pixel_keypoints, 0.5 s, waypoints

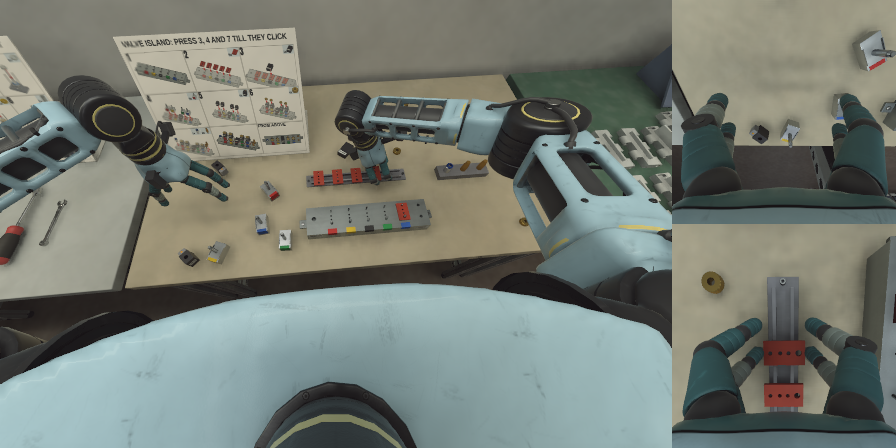R 131 -157 654, 42 32 85, 9 92 -39, 43, tips 19 -30 131, 19 29 131, -19 32 131, -19 -32 131. L -327 -73 516, 0 39 92, 100 -9 4, 112, tips 19 66 131, 19 -66 131, -19 -66 131, -19 66 131. Base. Camera 570, 0 -39 -92

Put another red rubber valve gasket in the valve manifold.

R541405341551427373556462362t500500500i500500500m500495500r500503499 L320400499387448500329455499 B500500500
